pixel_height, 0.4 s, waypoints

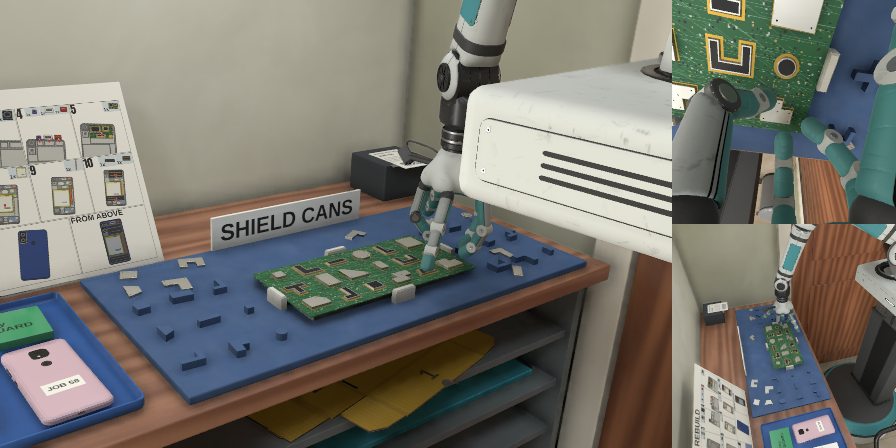R 194 418 1031, 0 100 0, 99 0 -12, 32, tips 0 -24 147, 110 -36 132, 14 19 147, -14 19 147, -108 -35 133. Base. Camera 474, 2 36 93, 100 -5 0

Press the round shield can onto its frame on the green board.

R456224059499455501502t500500500i503499497m501501500r500500500l495498495
